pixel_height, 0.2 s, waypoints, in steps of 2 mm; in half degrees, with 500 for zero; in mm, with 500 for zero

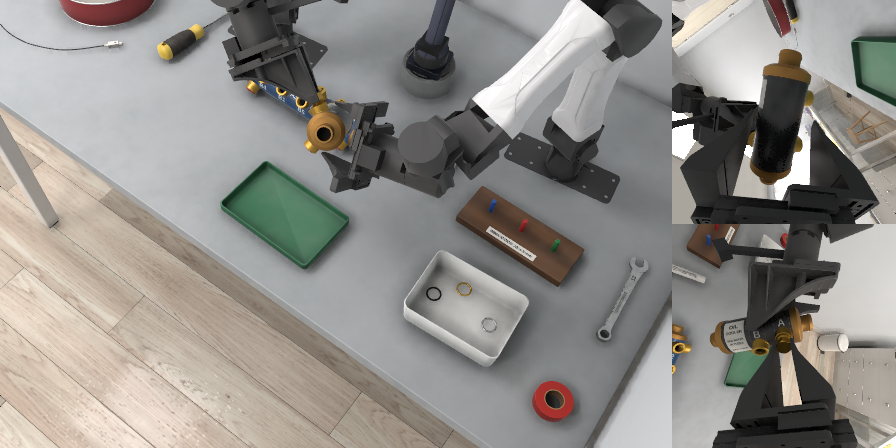R -14 790 698, 37 66 -65, -14 -66 -74, 17. L 19 855 685, -85 14 50, -24 74 -62, 75. Camera 1836, 2 85 52, 100 -2 0

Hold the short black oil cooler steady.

R313093523500500500490 L329127490500500499500
